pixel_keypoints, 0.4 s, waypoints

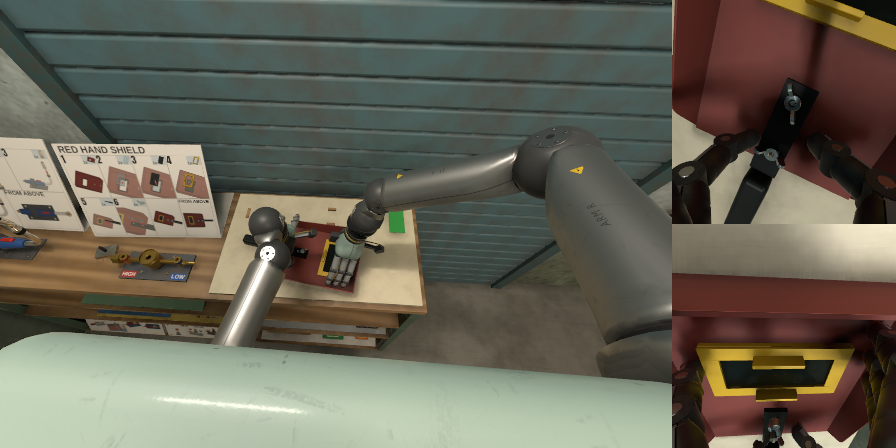R 6 107 805, -29 54 79, -7 82 -57, 126, tips 0 -77 145, 23 74 147, 0 74 147, -23 75 147. L -136 78 809, 8 33 94, 8 94 -34, 39, tips 0 29 145, 23 -102 129, 0 -28 146, -23 -102 129. Base. Head 4 57. Camera 770, 0 -54 -84

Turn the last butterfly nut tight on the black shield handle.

R514527507503526503500586510t500507503i500493503m500500500r500500500 L451508519461542515460510518t500500500i500500500m500500500r500500500 B500500500 E499500
